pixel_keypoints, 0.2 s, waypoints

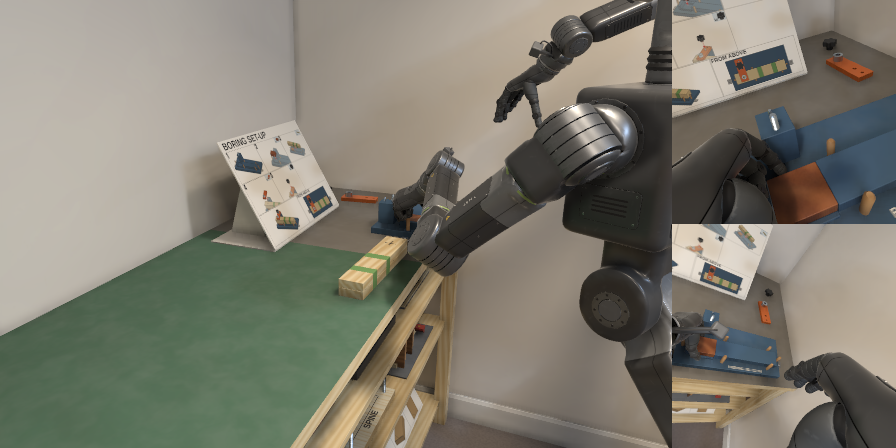R 451 -258 1331, 0 95 32, -60 -25 76, 96, tips 15 -12 123, 21 106 124, 4 106 125, -13 107 122, -28 104 102. L 207 -13 1463, 18 73 66, 91 13 -39, 40, tips 16 -8 125, 15 -82 126, 6 -44 66, -10 -42 58, -22 -41 52. Base. Camera 498, 0 -95 -32

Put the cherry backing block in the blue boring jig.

R685269500700348500660340500 L569441500586493499562488501t500502500i500489499m500500506r500501506l501501506 B500500500
